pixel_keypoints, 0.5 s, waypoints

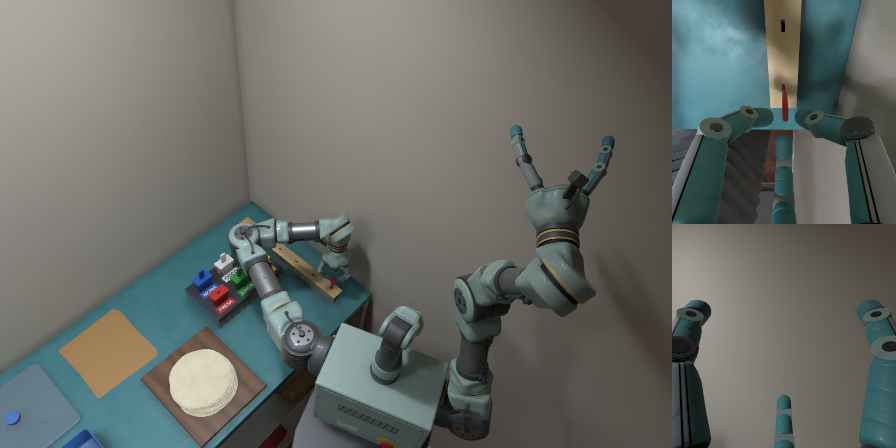R 361 -116 852, 17 -85 50, 86 37 34, 142, tips 0 -82 147, 71 41 147, -71 41 147. L -5 166 1700, -7 65 76, 20 -74 65, 25, tips 0 21 146, 18 -10 146, -18 -10 147. Base. Camera 1533, 7 -64 -76

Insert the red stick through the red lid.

R718486500i500500500m500500500 L500550516499576514496588518t500497500i496503500m504502500 B500500500
